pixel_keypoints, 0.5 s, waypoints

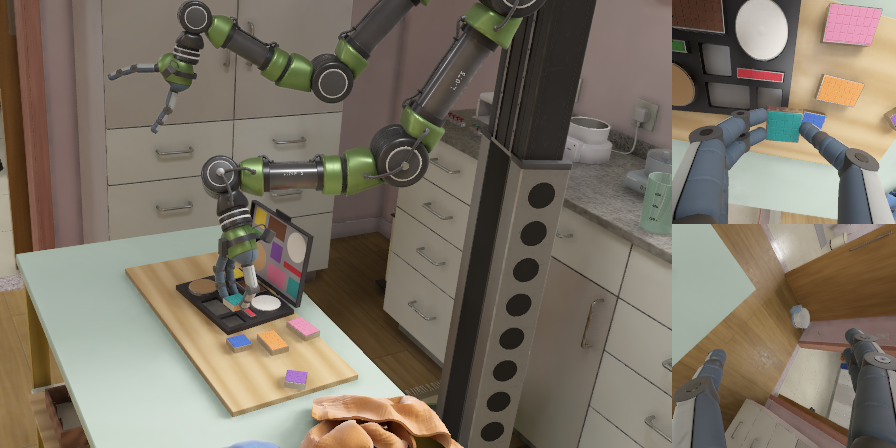R -458 -281 1812, -81 57 11, -58 -78 -23, 126, tips 0 -75 146, 12 74 147, -12 74 147. L -194 142 1542, -9 91 41, 63 37 -69, 34, tips 0 25 145, 12 -26 147, -12 -26 146. Camera 871, 9 -91 -41

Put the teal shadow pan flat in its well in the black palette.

R342270500i500500500m500500500 L400537521403625524392611517t500492498i500508498m500507498
